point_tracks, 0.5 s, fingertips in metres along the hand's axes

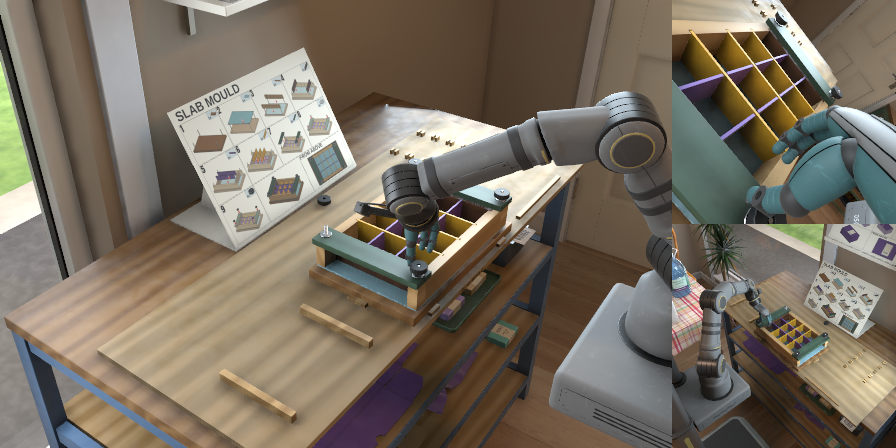R 146 49 1284, 1 83 56, 50 -49 72, 38, tips 18 13 105, 20 63 105, 5 63 105. Base. Camera 879, -1 -83 -56
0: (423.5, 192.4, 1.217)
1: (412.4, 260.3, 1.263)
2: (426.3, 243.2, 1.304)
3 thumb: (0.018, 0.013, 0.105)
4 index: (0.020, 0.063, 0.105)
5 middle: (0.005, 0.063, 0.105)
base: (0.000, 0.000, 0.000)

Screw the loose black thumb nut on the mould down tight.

0: (428.7, 200.1, 1.197)
1: (425.0, 268.7, 1.244)
2: (423.8, 251.1, 1.285)
3 thumb: (0.010, 0.019, 0.104)
